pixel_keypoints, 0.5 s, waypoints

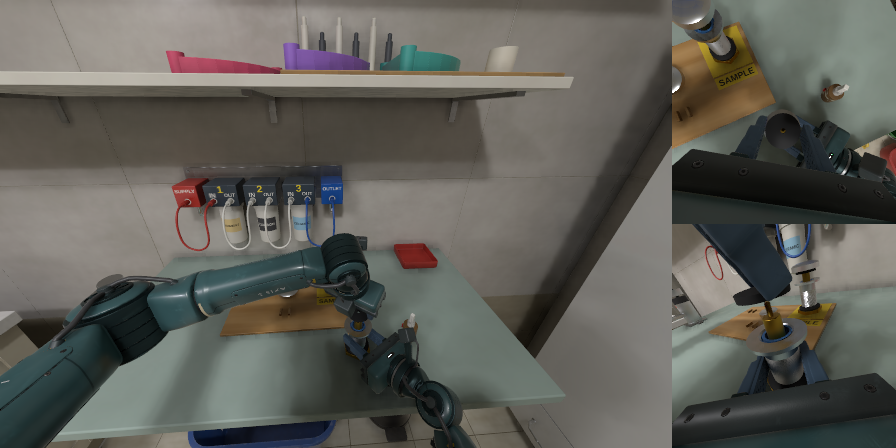R 48 266 540, -60 -19 78, 79 -27 55, 40. L 51 185 495, 19 64 75, 85 27 -45, 47. Base. Camera 521, 0 -89 -45

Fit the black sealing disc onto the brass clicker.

R559714502511672507527655497 L514595511535638513511619506 B500500500
